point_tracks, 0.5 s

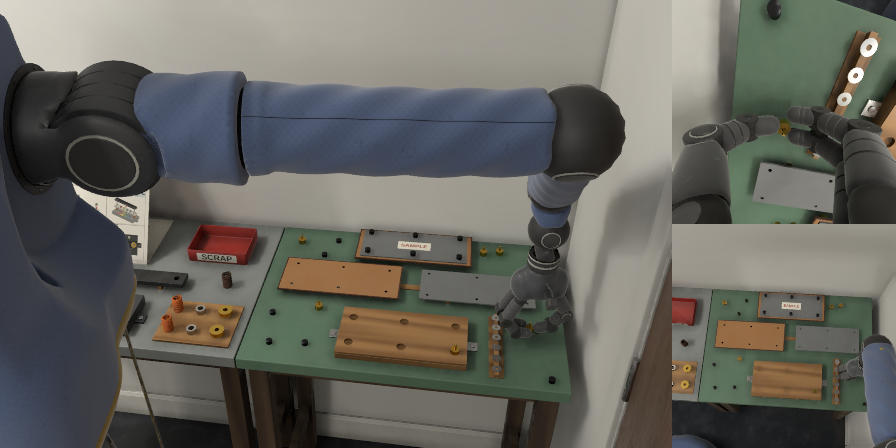R 407 225 1512, 2 81 58, -100 3 0, 8, tips 0 -17 158, 15 12 159, -15 16 160. Base. Camera 1909, -3 -82 -57
0: (537.3, 286.6, 1.442)
1: (536.2, 330.1, 1.512)
2: (522.6, 330.5, 1.512)
3: (0.000, -0.017, 0.158)
4: (0.015, 0.012, 0.159)
5: (-0.015, 0.016, 0.160)
base: (0.000, 0.000, 0.000)

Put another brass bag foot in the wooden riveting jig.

0: (502.7, 271.8, 1.433)
1: (501.1, 316.0, 1.503)
2: (491.8, 317.0, 1.502)
3: (0.000, -0.014, 0.157)
5: (-0.015, 0.013, 0.159)
